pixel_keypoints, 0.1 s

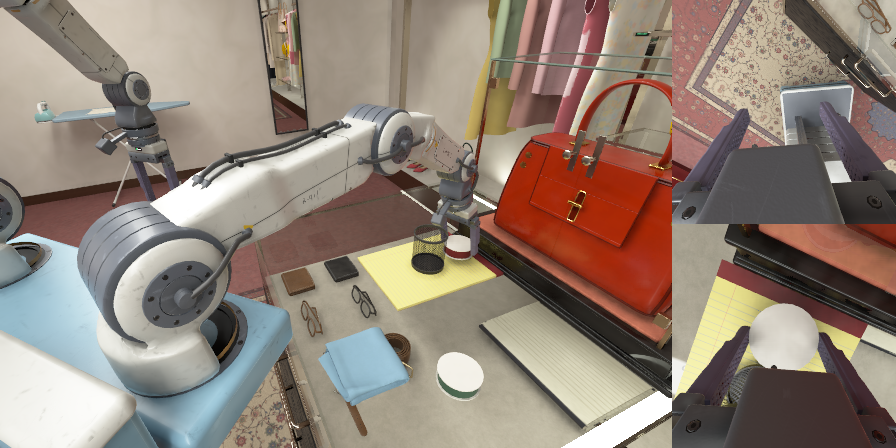R 317 49 869, 27 72 65, 64 37 -67, 75. L -406 -59 795, 4 86 51, 92 17 -36, 80. Camera 1469, -4 -86 -51

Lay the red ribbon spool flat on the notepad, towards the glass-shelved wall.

R618481507606522504636542510 L312388500
